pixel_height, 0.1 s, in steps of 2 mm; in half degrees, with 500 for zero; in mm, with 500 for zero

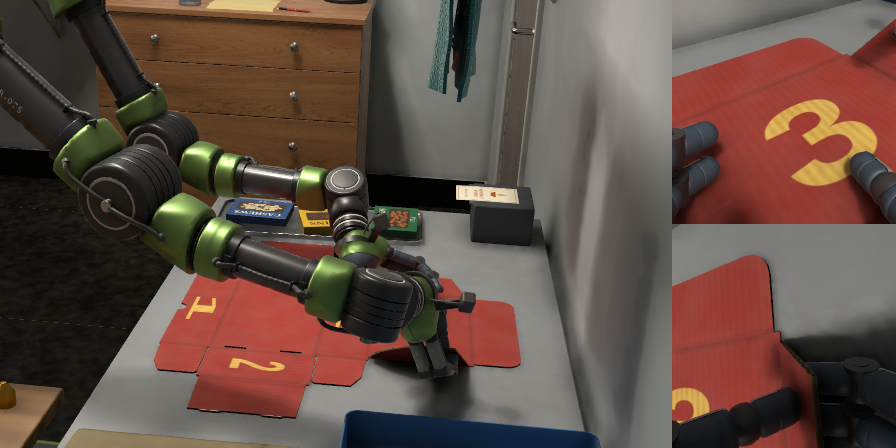R 179 679 1175, 47 80 36, -9 46 -89, 0, tips 0 1 124, 12 16 130, -12 14 129. L 144 686 1345, 69 45 -57, -67 10 -73, 78, tips 0 49 146, 12 -47 147, -12 -46 147. Camera 1486, 1 38 92, 100 -3 0

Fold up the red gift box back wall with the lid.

R445357403500501500500t500505497i500490495m500494497 L391292407501500499501t500503500i500500500m500506500
